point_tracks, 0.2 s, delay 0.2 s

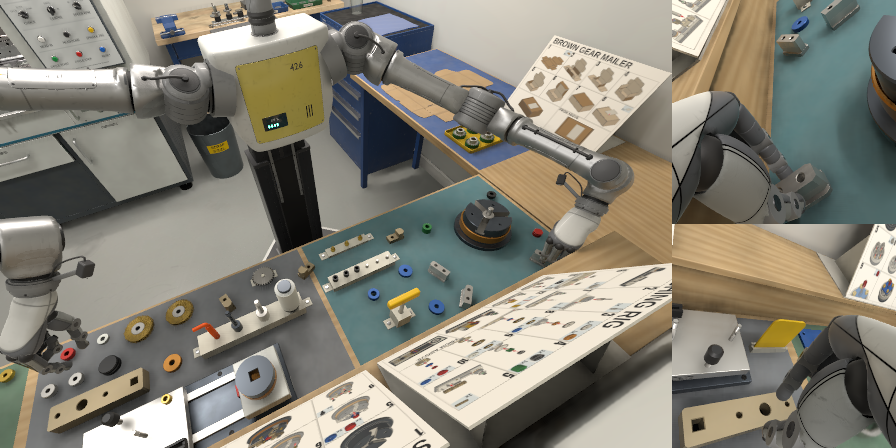R -496 244 576, 7 66 75, -28 73 -62, 10, tips 16 33 135, 17 71 136, 7 47 81, -11 43 71. L 560 86 812, 8 68 73, 71 -55 44, 4, tips 16 -35 134, 17 -63 136, 7 -47 77, -11 -43 69. Camera 732, -6 -66 -75
0: (18.2, 326.5, 0.486)
1: (78.6, 344.3, 0.585)
2: (65.5, 360.3, 0.566)
3: (0.016, 0.033, 0.135)
4: (0.017, 0.071, 0.136)
5: (0.007, 0.047, 0.081)
6: (-0.011, 0.043, 0.071)
10: (566.7, 224.7, 0.725)
11: (547.2, 252.7, 0.817)
12: (543.5, 258.0, 0.807)
13: (0.016, -0.035, 0.134)
14: (0.017, -0.063, 0.136)
15: (0.007, -0.047, 0.077)
16: (-0.011, -0.043, 0.069)

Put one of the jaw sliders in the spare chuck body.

0: (18.6, 327.5, 0.485)
1: (79.1, 345.0, 0.585)
2: (65.9, 361.2, 0.566)
4: (0.017, 0.072, 0.136)
10: (571.4, 222.6, 0.711)
11: (548.9, 250.1, 0.806)
12: (546.1, 254.9, 0.797)
13: (0.018, -0.053, 0.128)
14: (0.020, -0.046, 0.129)
15: (0.007, -0.047, 0.072)
16: (-0.011, -0.044, 0.064)
